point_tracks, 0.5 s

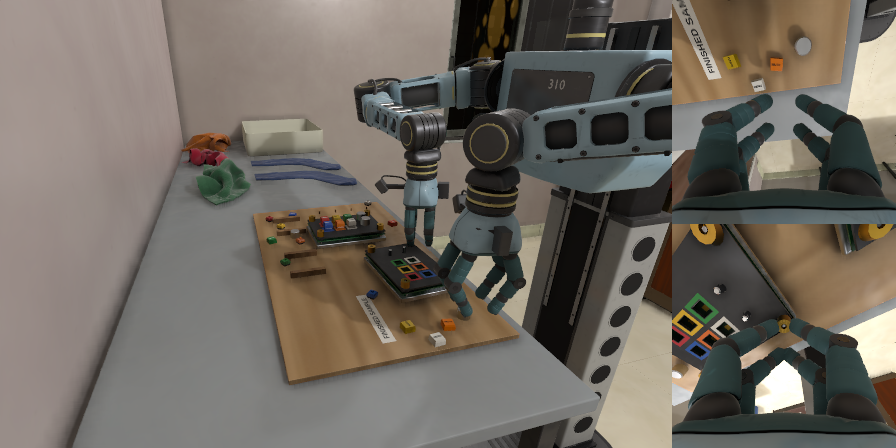R 175 31 816, 6 92 38, 27 -38 88, 8, tips 18 -12 130, 19 12 131, -19 5 130, -19 -5 130. L 193 103 547, 0 92 39, 99 -5 11, 23, tips 19 19 131, 19 -20 131, -19 -19 131, -19 19 131. Base. Camera 403, 0 -92 -39
0: (420.3, 182.4, 0.771)
1: (418.3, 240.6, 0.804)
2: (419.4, 235.0, 0.829)
3: (0.018, -0.012, 0.130)
4: (0.019, 0.012, 0.131)
5: (-0.019, 0.005, 0.130)
6: (-0.019, -0.005, 0.130)
10: (486.6, 217.6, 0.500)
11: (488.0, 296.0, 0.550)
12: (458.9, 298.2, 0.545)
13: (0.019, 0.019, 0.131)
14: (0.019, -0.020, 0.131)
15: (-0.019, -0.019, 0.131)
16: (-0.019, 0.019, 0.131)
base: (0.000, 0.000, 0.000)

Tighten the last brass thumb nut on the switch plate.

0: (420.4, 182.2, 0.770)
1: (418.3, 239.8, 0.806)
2: (419.9, 235.9, 0.824)
3: (0.019, 0.011, 0.118)
4: (0.019, -0.024, 0.106)
5: (-0.019, -0.027, 0.105)
6: (-0.019, 0.027, 0.105)
10: (486.7, 217.5, 0.500)
11: (488.1, 296.0, 0.550)
12: (459.1, 298.1, 0.545)
14: (0.019, -0.019, 0.131)
